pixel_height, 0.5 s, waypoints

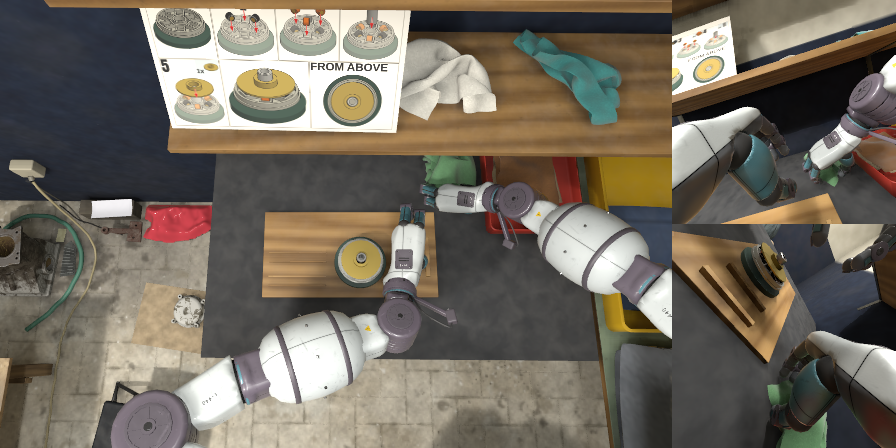R 287 1181 391, 0 89 45, -100 -4 7, 50, tips 22 23 153, 30 93 155, 6 93 154. L 184 1027 256, 27 82 51, 11 50 -86, 42, tips 21 -27 153, 30 -89 154, 6 -89 155. Base. Camera 1209, 0 97 26, 100 0 0

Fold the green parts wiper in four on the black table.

R444192021499497501499t500501500i500499500m500499500 L416230182500500500501t500500500i500500500m500501500 B500500500
